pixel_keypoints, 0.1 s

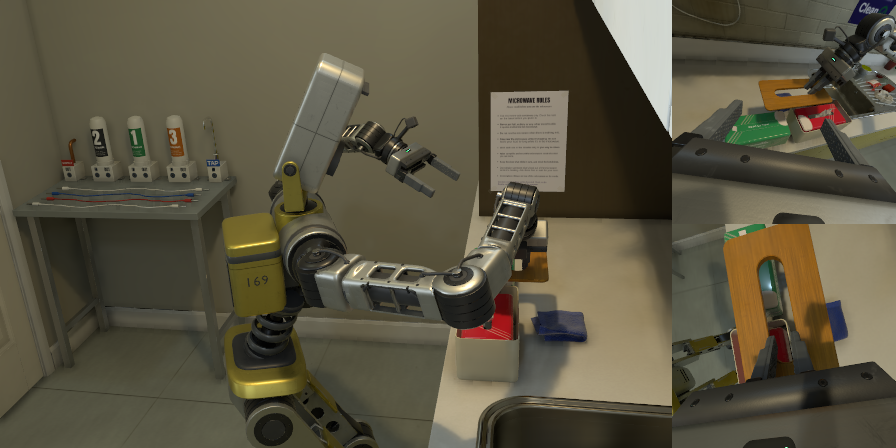R 378 82 1569, 16 61 78, 98 2 -22, 20. L 243 -94 1720, 76 54 -35, -59 35 -73, 110. Base. Camera 881, -8 -92 -38

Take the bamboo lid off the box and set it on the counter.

R691493526678544526703544524 L563398500590451500617424500 B500500500
